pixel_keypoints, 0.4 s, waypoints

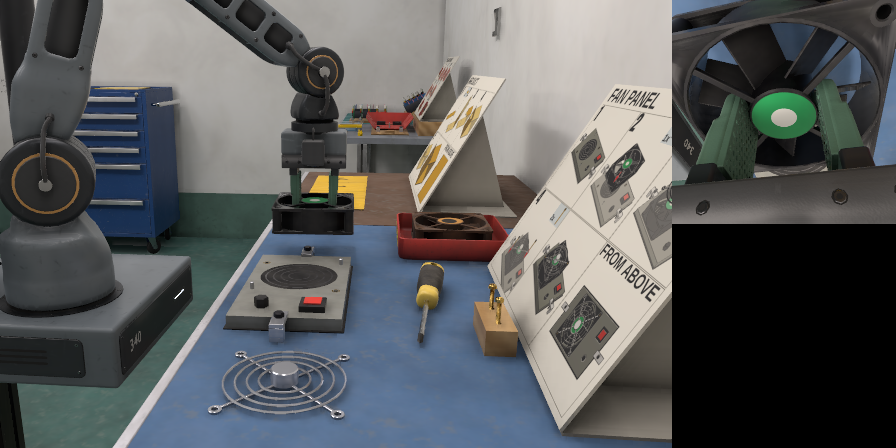R -32 -39 948, -1 97 25, 100 1 -2, 43. Base. Camera 288, 1 -97 -25

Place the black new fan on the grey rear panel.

R466353384448484389485486387 B500500500
